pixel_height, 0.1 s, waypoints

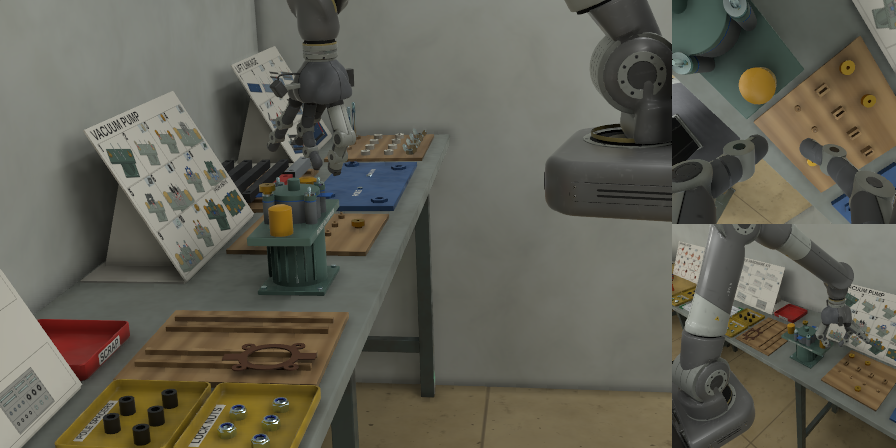R -40 367 1716, -1 100 3, -58 -3 82, 32, tips 0 -29 175, 30 123 158, 0 27 178, -30 125 157. Base. Camera 541, -2 27 96, 100 6 0

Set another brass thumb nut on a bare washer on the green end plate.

R334172139500436500501t500500500i500502498m500500499r500500500 B500500500
